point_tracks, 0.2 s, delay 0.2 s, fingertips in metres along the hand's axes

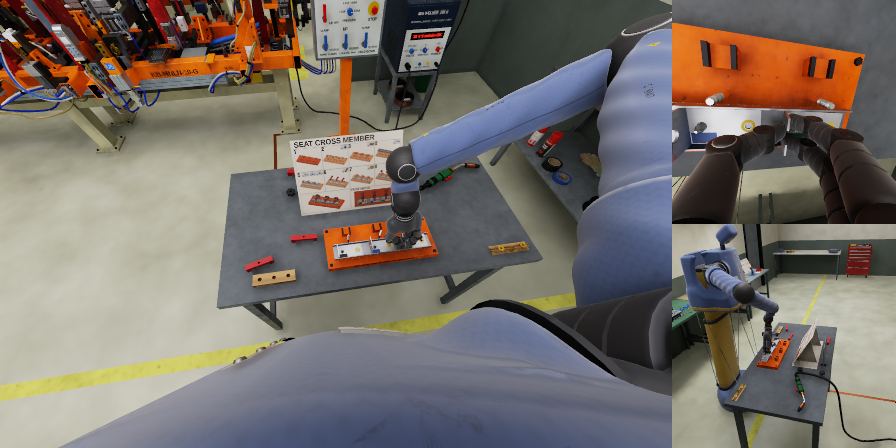R 241 60 872, 21 50 84, 96 -25 -9, 0, tips 0 -9 175, 15 11 177, -15 10 178. Base. Head -8 58. Camera 844, 0 -53 -85
0: (402.9, 223.2, 0.771)
1: (399.2, 240.4, 0.873)
2: (404.7, 239.0, 0.871)
3 thumb: (0.000, -0.009, 0.175)
4 index: (0.015, 0.011, 0.177)
5 middle: (-0.015, 0.010, 0.178)
base: (0.000, 0.000, 0.000)
head: (-0.139, 1.013)

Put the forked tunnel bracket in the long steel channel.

0: (402.5, 223.4, 0.776)
1: (398.6, 240.7, 0.877)
2: (404.1, 239.3, 0.876)
3 thumb: (0.000, 0.007, 0.167)
4 index: (0.015, -0.003, 0.171)
5 middle: (-0.015, -0.006, 0.171)
